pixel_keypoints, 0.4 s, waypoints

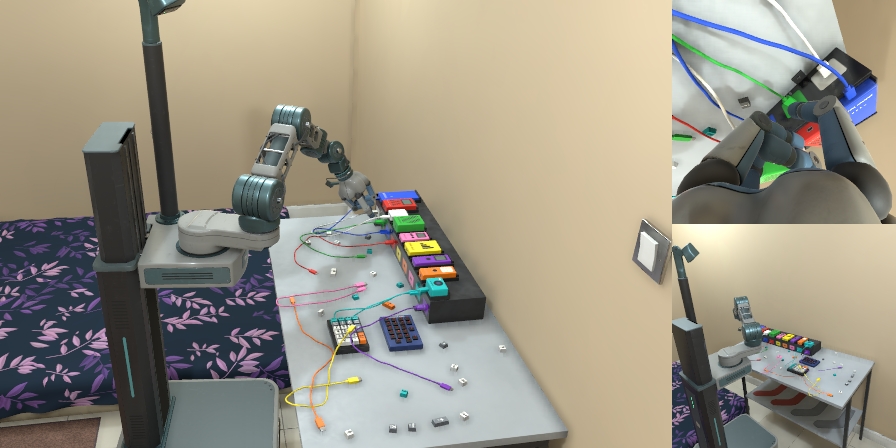R 114 -44 2333, 51 72 47, 85 -52 -12, 0, tips 0 21 128, 20 0 157, 0 -19 95, -20 0 158. Base. Camera 1115, 2 -89 -46

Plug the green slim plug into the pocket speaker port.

R510437467526480466531476466t500506494i500500501m500495503r500500500 B500500500
